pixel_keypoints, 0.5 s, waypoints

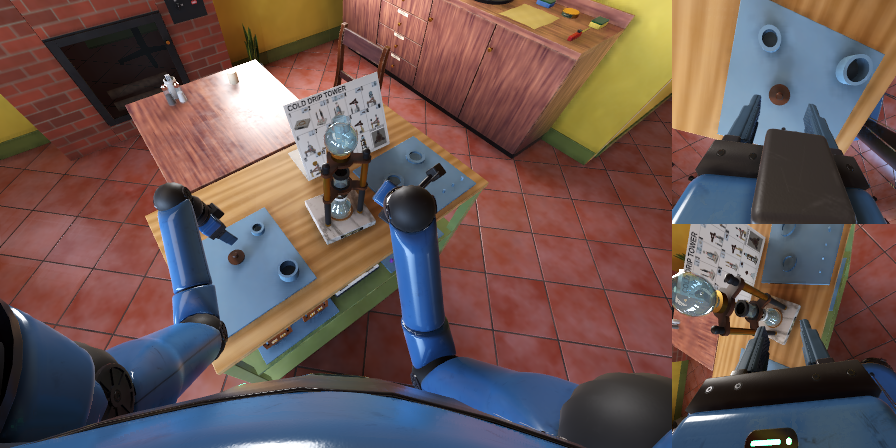R 131 -57 685, 5 -14 99, 81 58 4, 45. L -331 26 869, 18 37 91, 71 59 -39, 63. Base. Head 3 57. Camera 917, 0 -54 -84

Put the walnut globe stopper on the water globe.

R563468500 L374520603403549593388525589 B500500500 E500500
